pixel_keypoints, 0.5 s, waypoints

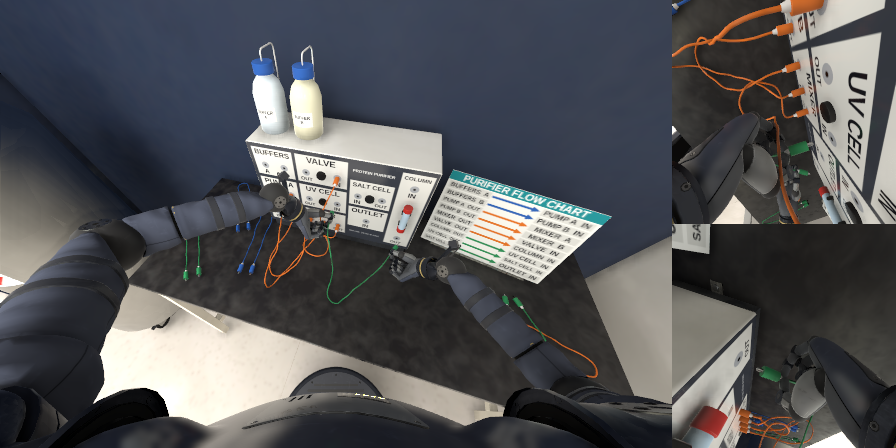R 179 105 774, -75 -40 52, 14 68 72, 0, tips 16 37 107, 20 51 108, 7 45 63, -10 43 56, -22 42 51. L -10 -4 716, 93 8 36, 33 -57 -75, 0, tips 18 -37 106, 20 -52 108, 7 -45 63, -10 -42 56, -22 -41 51. Base. Head 0 52. Camera 763, 0 -62 -78

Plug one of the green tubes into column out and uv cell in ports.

R580561520549533523549539522t502505498i500496498m500499501r501500501l500499501 L464484520501486521499491520t501493497i501508495m500501501r500501501l501501501 B500500500
